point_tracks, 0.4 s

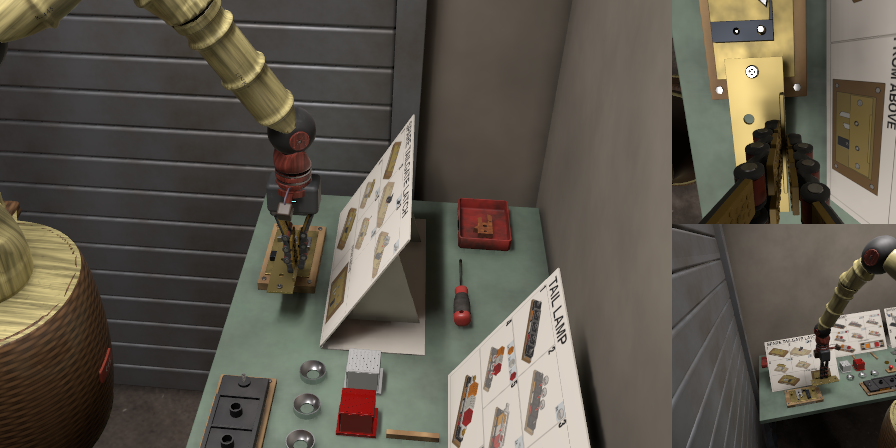R -74 66 1539, 0 81 59, 99 6 -9, 4. Base. Camera 1078, 0 -80 -59
0: (293.6, 205.8, 1.468)
1: (289.4, 257.6, 1.540)
2: (301.8, 258.4, 1.538)
base: (0.000, 0.000, 0.000)

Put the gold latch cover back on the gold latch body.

0: (303.2, 179.5, 1.535)
1: (299.6, 230.1, 1.607)
2: (309.7, 230.7, 1.605)
